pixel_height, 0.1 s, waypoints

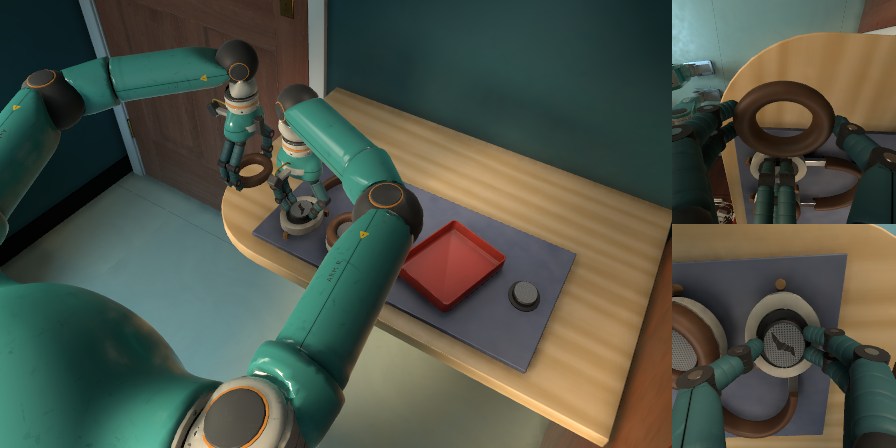R -51 764 773, 0 100 0, -85 0 53, 38, tips 0 -28 145, 12 26 146, -12 27 146. L -154 726 844, 1 100 0, 54 0 84, 87, tips 0 54 145, 12 -50 147, -12 -50 147. Base. Camera 816, 2 72 69, 100 -2 0

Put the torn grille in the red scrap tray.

R301202061501500501485t500507498i500495499m500494499 L250167090500498500485t500463495i500530497m500529497 B500500500
